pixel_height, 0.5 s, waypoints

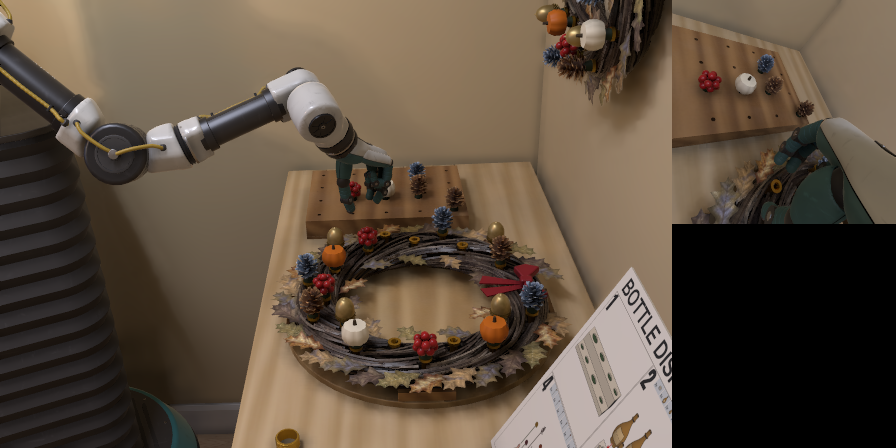R 9 629 1252, 0 100 0, 73 0 68, 39, tips 15 20 124, 24 74 125, 6 74 125, -10 41 61, -21 40 56. Base. Camera 721, -3 47 88, 100 6 0

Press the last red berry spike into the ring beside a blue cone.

R349163078500500500499t500501500i500500500m500500500r500500505l501500503 B500500500
